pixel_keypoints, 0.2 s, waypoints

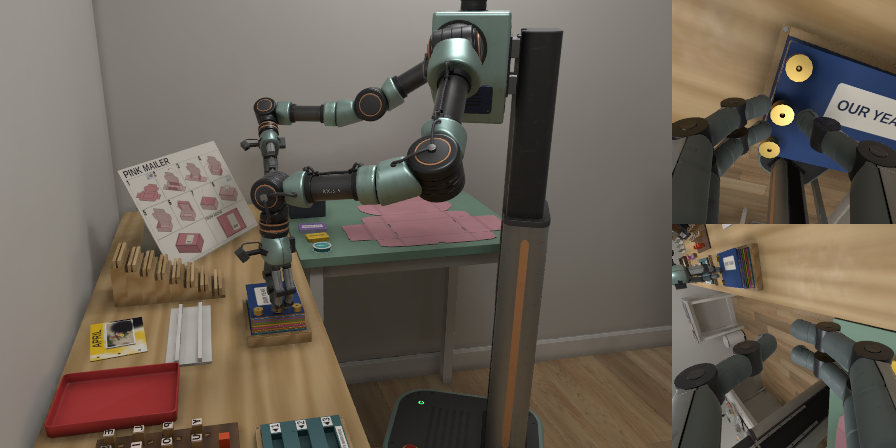R -178 -135 1760, 13 85 -52, -9 53 84, 10, tips 0 -14 146, 12 13 146, -12 13 146. L -121 158 1294, 0 94 33, -45 -30 84, 19, tips 0 19 146, 12 -18 146, -12 -18 146. Base. Camera 668, -1 -94 -33

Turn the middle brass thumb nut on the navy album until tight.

R433378500436423502436431498t500500500i500500500m500500500 L437535501434613495446618507t500500500i500500500m500500500 B500500500
